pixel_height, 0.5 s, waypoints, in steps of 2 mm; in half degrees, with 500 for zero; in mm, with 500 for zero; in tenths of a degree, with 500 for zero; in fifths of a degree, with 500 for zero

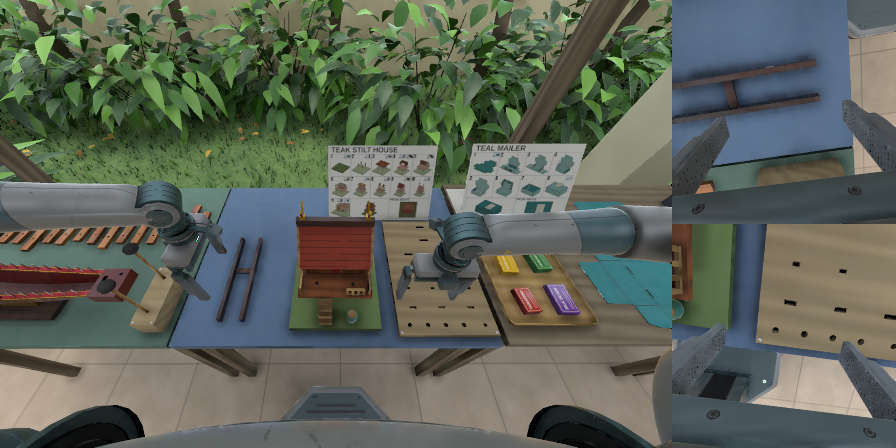R 238 617 272, 0 100 0, 100 0 0, 128. L -331 587 322, 0 100 0, -2 0 -100, 128. Base. Head 0 50. Camera 1549, 0 77 64, 100 0 0

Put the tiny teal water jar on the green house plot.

done
